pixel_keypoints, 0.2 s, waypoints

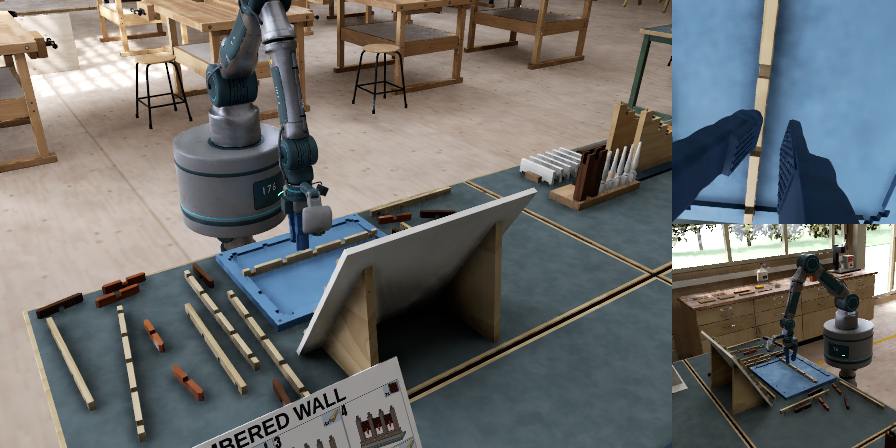R -87 52 1517, 1 89 45, 41 40 -82, 21. Base. Camera 825, 0 -88 -47

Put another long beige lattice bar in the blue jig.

R456477470457536472460548470 B500500500
